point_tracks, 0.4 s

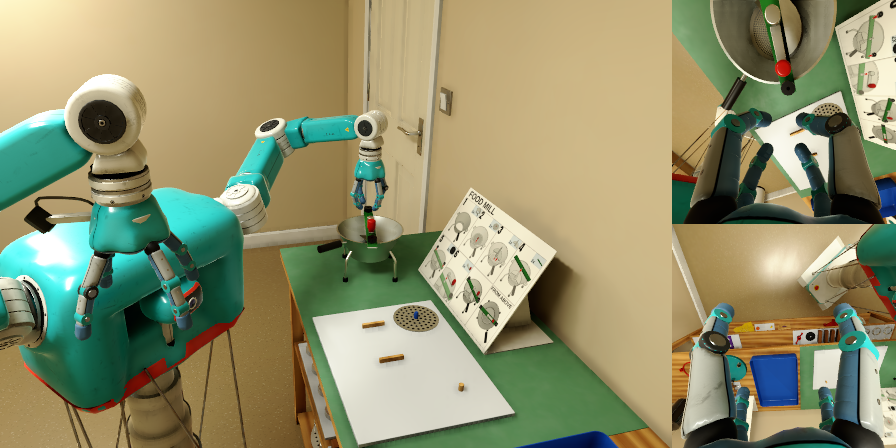R -223 86 609, 0 91 42, 58 -34 74, 126, tips 0 -73 123, 72 0 123, 0 72 123, -72 0 123. L 89 -56 1433, 0 91 42, 85 -22 48, 40, tips 0 26 123, 27 0 123, 0 -27 123, -27 0 123. Base. Camera 830, 0 -91 -42
0: (123.6, 200.9, 0.558)
1: (82.1, 328.6, 0.555)
2: (190.9, 271.3, 0.663)
3: (0.000, -0.073, 0.123)
4: (0.072, 0.000, 0.123)
5: (0.000, 0.072, 0.123)
6: (-0.072, 0.000, 0.123)
10: (369.2, 159.7, 1.383)
11: (377.0, 200.0, 1.447)
12: (358.9, 204.4, 1.419)
13: (0.000, 0.026, 0.123)
14: (0.027, 0.000, 0.123)
15: (0.000, -0.027, 0.123)
16: (-0.027, 0.000, 0.123)
base: (0.000, 0.000, 0.000)

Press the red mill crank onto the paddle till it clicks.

0: (123.6, 201.1, 0.558)
1: (82.1, 328.9, 0.555)
2: (191.0, 271.4, 0.663)
10: (363.9, 163.8, 1.307)
11: (372.4, 206.2, 1.371)
12: (353.0, 211.0, 1.342)
